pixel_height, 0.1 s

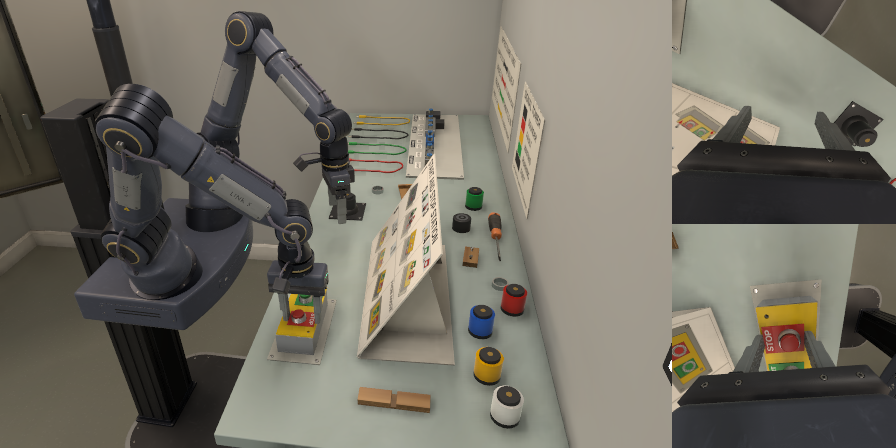R -100 702 795, 0 100 1, -99 0 16, 55. L -25 648 1131, 0 100 0, -23 0 97, 88. Base. Camera 769, -2 52 85, 100 4 0

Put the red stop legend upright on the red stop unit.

R301314066500500500512 L336209120
